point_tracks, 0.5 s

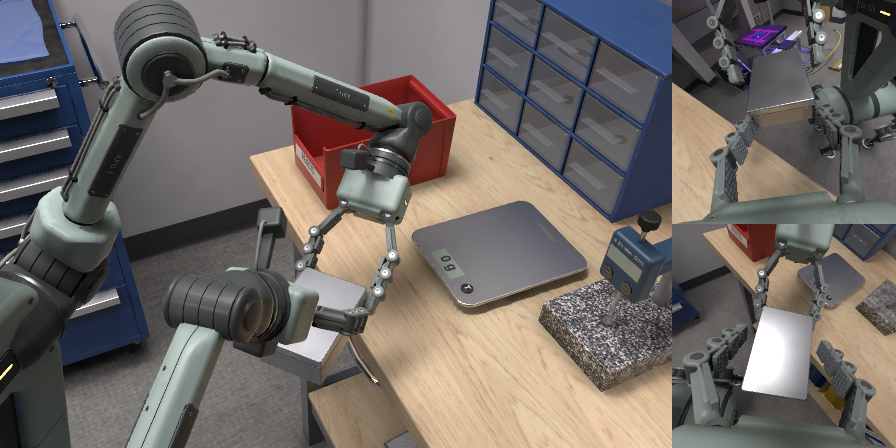R -25 90 781, 30 9 95, 91 28 -32, 100. L 1 83 843, -36 89 -26, -91 -28 32, 79. Camera 729, 0 -75 -67
0: (272.5, 303.5, 0.667)
1: (267.7, 285.1, 0.800)
2: (361.6, 318.5, 0.761)
10: (369.3, 203.8, 0.875)
11: (299.8, 277.5, 0.859)
12: (372.5, 302.1, 0.828)

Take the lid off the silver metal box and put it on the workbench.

0: (272.0, 303.4, 0.667)
1: (280.3, 289.6, 0.794)
2: (347.5, 313.5, 0.767)
10: (369.2, 203.5, 0.875)
11: (304.3, 278.8, 0.857)
12: (367.4, 300.1, 0.829)
